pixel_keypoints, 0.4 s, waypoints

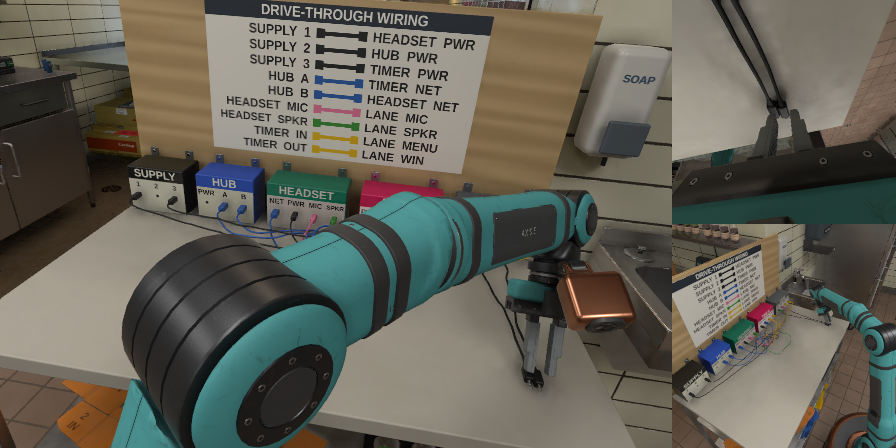R 304 210 641, -15 99 -4, 98 14 -15, 19. Base. Camera 490, 6 -89 -46

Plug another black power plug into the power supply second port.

R711592503673703508728718498 B500500500
